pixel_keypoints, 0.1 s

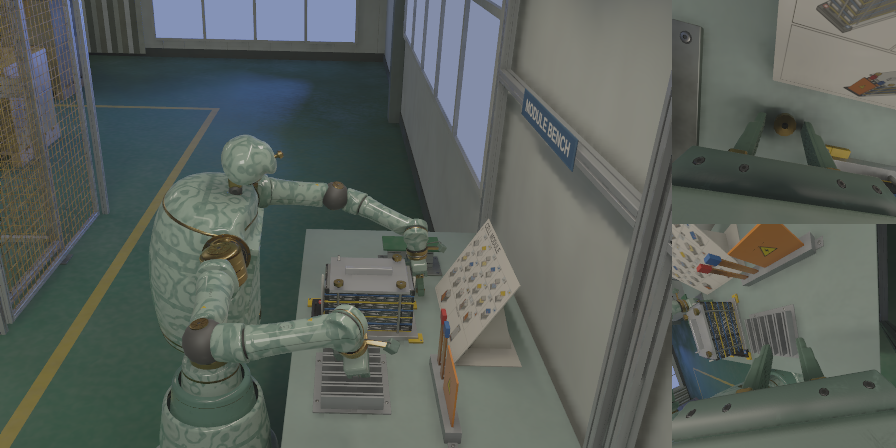R 63 310 1475, 22 51 83, 4 85 -53, 34. L 281 213 2224, 12 90 43, -1 43 -90, 50. Base. Camera 1155, 2 -90 -43

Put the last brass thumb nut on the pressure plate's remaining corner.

R516678500 L580547500583598508582591492 B500500500
